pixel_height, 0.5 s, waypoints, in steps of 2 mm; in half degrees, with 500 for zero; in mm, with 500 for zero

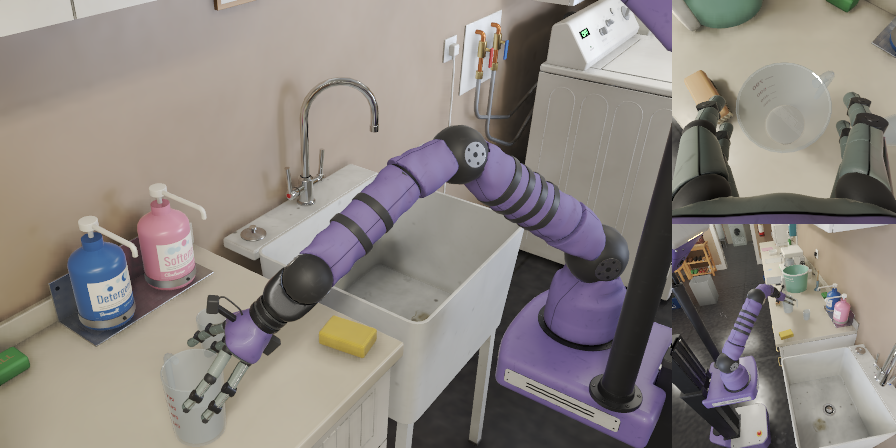R -221 779 821, -71 70 -9, -13 0 99, 126, tips 18 -74 147, 18 74 147, -18 74 147, -18 -74 147. Camera 1793, 0 51 86, 100 0 0

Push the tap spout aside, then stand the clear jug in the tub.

R195379503500500500497t500505500i500495500m500495500r500505500
